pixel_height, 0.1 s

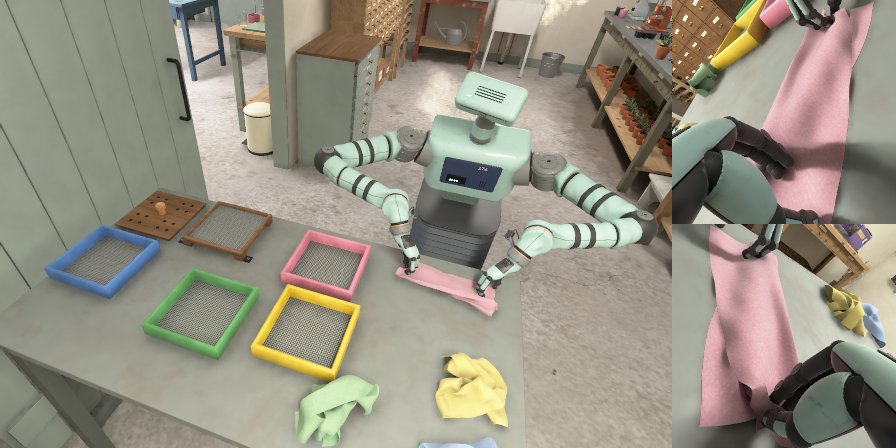R 256 845 837, 1 100 -2, 39 -2 -92, 1, tips 13 34 103, 17 47 105, 3 47 104. L 477 840 758, 0 100 0, 89 0 45, 40, tips 12 -13 104, 18 -66 105, 3 -65 105. Base. Camera 858, 3 63 77, 100 -4 0

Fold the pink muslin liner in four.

R407268011500500500499t501510496i500493498m500498499 L486289013500500500501t500500500i500500500m499499500 B500500500
